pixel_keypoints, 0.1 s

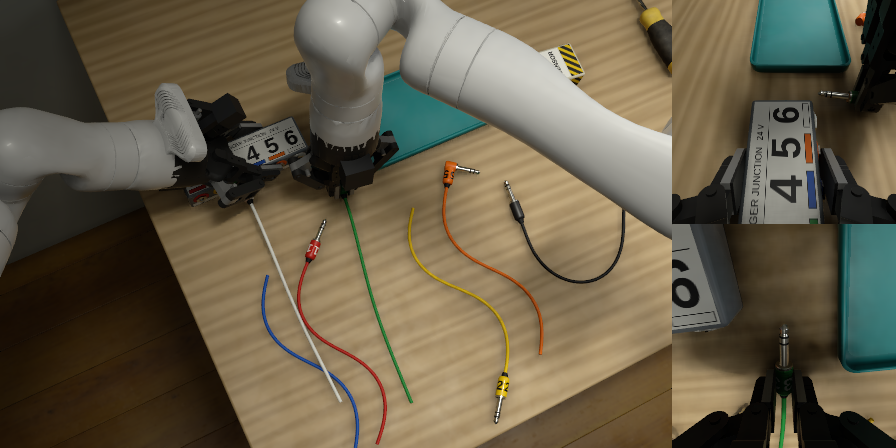R 8 -52 920, -2 41 91, 95 -27 14, 11. L -98 -90 923, 67 -10 74, 43 86 -27, 53. Camera 885, 4 -32 -95

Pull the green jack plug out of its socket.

R507359504488442503522428504 L339394500433434498406346502
